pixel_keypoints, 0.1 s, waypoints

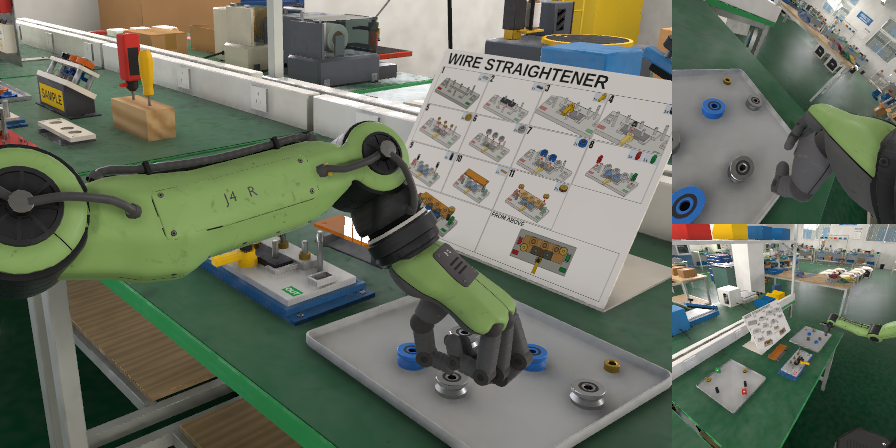R 120 146 685, 0 94 35, 88 17 -44, 10, tips 17 29 106, 17 65 108, 7 44 74, -10 40 66. Base. Camera 423, 1 -94 -35

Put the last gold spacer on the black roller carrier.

R638557502616729500643740503t500499500i500500500m500499499r500500500 B546499488
